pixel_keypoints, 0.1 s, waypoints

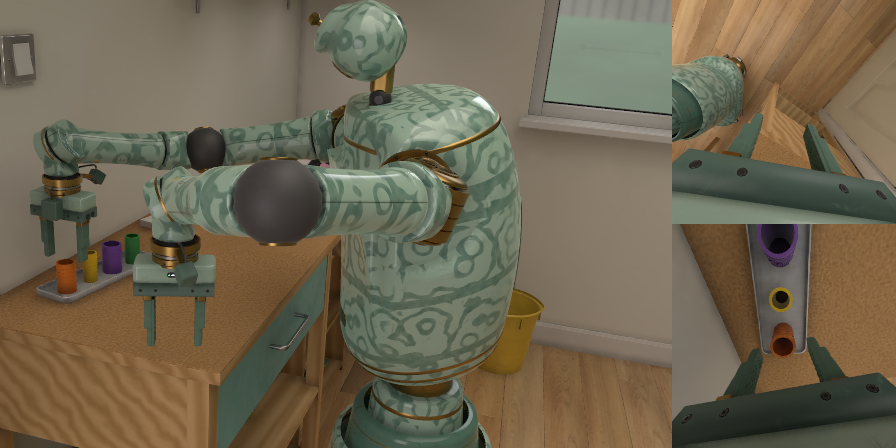R -513 53 1360, -7 95 32, 96 15 -22, 60. L -235 164 1045, -7 95 31, -99 -3 -16, 56. Base. Camera 1361, 7 -95 -32

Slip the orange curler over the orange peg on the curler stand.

R229476510216559509250569510 L341550499314665499366664500 B500500500
